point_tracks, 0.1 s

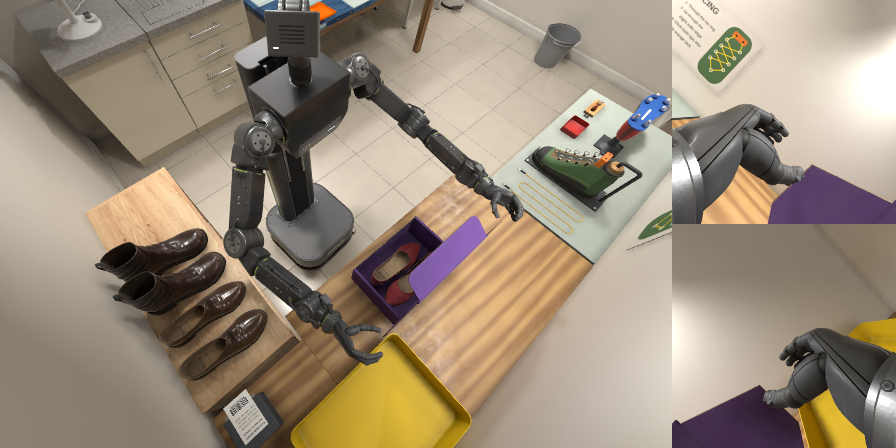R 105 299 762, 100 -1 -4, -1 83 -56, 45, tips 13 11 105, 18 68 105, 3 68 105, -10 69 102, -23 71 92. L 528 -27 926, -13 86 -48, -98 -5 18, 45, tips 12 -10 104, 17 -68 105, 3 -68 105, -10 -69 102, -23 -71 92. Base. Camera 1086, 2 -43 -90
0: (329.1, 341.0, 0.767)
1: (375.6, 328.0, 0.780)
2: (377.3, 355.0, 0.743)
3: (0.013, 0.011, 0.105)
4: (0.018, 0.068, 0.105)
5: (0.003, 0.068, 0.105)
6: (-0.010, 0.069, 0.102)
7: (-0.023, 0.071, 0.092)
10: (501.4, 183.0, 0.984)
11: (495.3, 213.7, 0.932)
12: (518.2, 214.7, 0.920)
13: (0.012, -0.010, 0.104)
14: (0.017, -0.068, 0.105)
15: (0.003, -0.068, 0.105)
16: (-0.010, -0.069, 0.102)
17: (-0.023, -0.071, 0.092)
base: (0.000, 0.000, 0.000)

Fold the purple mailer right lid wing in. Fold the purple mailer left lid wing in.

0: (338.4, 332.9, 0.776)
1: (384.4, 322.0, 0.786)
2: (386.2, 344.4, 0.755)
3: (0.013, 0.015, 0.105)
4: (0.018, 0.064, 0.105)
5: (0.003, 0.064, 0.105)
6: (-0.010, 0.064, 0.102)
7: (-0.023, 0.067, 0.092)
10: (495.2, 188.6, 0.974)
11: (490.2, 220.1, 0.921)
12: (509.9, 221.0, 0.911)
13: (0.012, -0.015, 0.104)
14: (0.017, -0.063, 0.105)
15: (0.003, -0.064, 0.105)
16: (-0.010, -0.064, 0.102)
17: (-0.023, -0.066, 0.092)
